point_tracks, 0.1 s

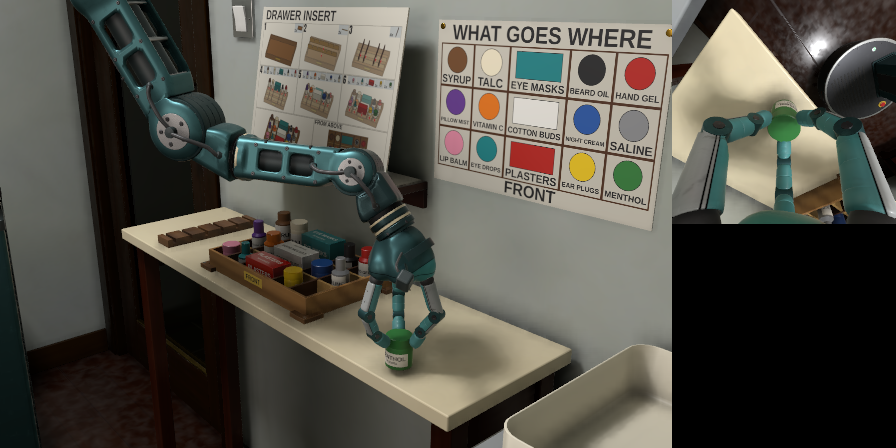R 92 158 1011, 1 95 31, -85 -16 51, 33, tips 0 -25 152, 22 13 151, -22 12 151. Base. Camera 1335, -1 -95 -31
0: (400.3, 254.9, 0.974)
1: (415.3, 337.5, 0.997)
2: (382.4, 328.7, 1.024)
3: (0.000, -0.025, 0.152)
4: (0.022, 0.013, 0.151)
5: (-0.022, 0.012, 0.151)
base: (0.000, 0.000, 0.000)

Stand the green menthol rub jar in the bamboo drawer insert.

0: (394.4, 240.6, 0.980)
1: (404.8, 321.9, 1.007)
2: (381.3, 315.9, 1.027)
3: (0.000, -0.013, 0.147)
4: (0.009, 0.005, 0.145)
5: (-0.007, 0.004, 0.145)
